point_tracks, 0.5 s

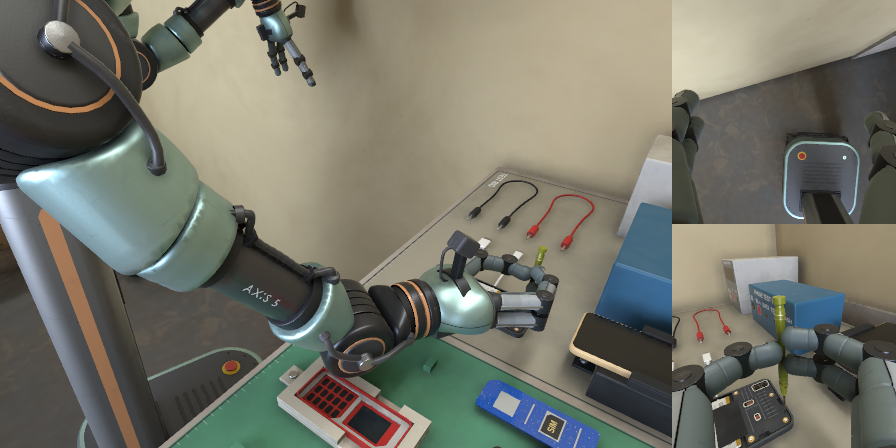R 228 59 508, 93 -17 33, 37 47 -80, 0, tips 0 -10 130, 12 6 131, -12 7 132. L -98 -358 1063, 31 69 65, 54 44 -72, 126, tips 0 75 145, 12 -74 147, -12 -74 147. Base. Camera 398, 0 -86 -51
0: (446.5, 299.3, 0.468)
1: (529.3, 270.4, 0.516)
2: (542.2, 280.3, 0.500)
3: (0.000, -0.010, 0.130)
4: (0.012, 0.006, 0.131)
5: (-0.012, 0.007, 0.132)
10: (273.8, 22.9, 0.985)
11: (309.1, 78.9, 1.011)
12: (279.8, 66.9, 1.116)
13: (0.000, 0.075, 0.145)
14: (0.012, -0.074, 0.147)
15: (-0.012, -0.074, 0.147)
base: (0.000, 0.000, 0.000)

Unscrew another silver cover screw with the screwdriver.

0: (433.2, 248.8, 0.549)
1: (537.8, 273.8, 0.511)
2: (535.9, 283.4, 0.496)
3: (0.000, 0.006, 0.121)
4: (0.012, -0.012, 0.116)
5: (-0.012, -0.012, 0.115)
10: (273.7, 22.9, 0.986)
11: (309.0, 78.9, 1.011)
12: (279.7, 67.0, 1.116)
